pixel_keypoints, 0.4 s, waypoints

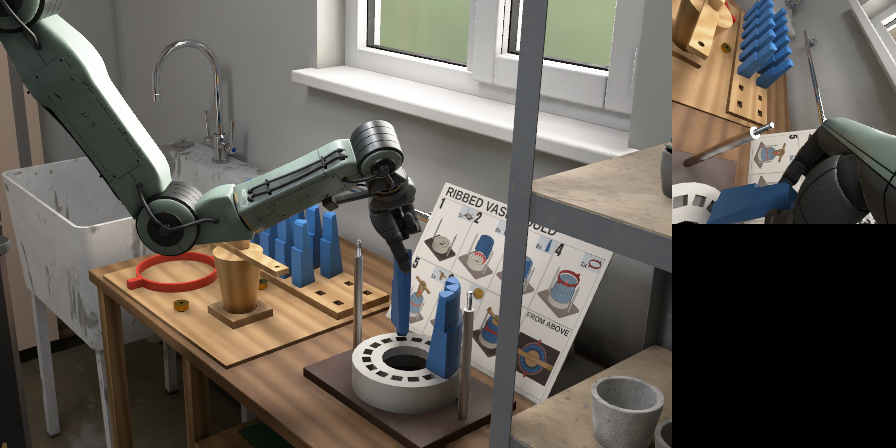R 116 61 1517, 34 89 30, -4 -30 95, 9, tips 20 36 148, 21 75 150, 8 53 79, -13 49 70. Camera 814, 0 -94 -35

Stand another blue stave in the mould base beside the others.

R553447499573546496574541490t502519494i503482494m500501498r499502497
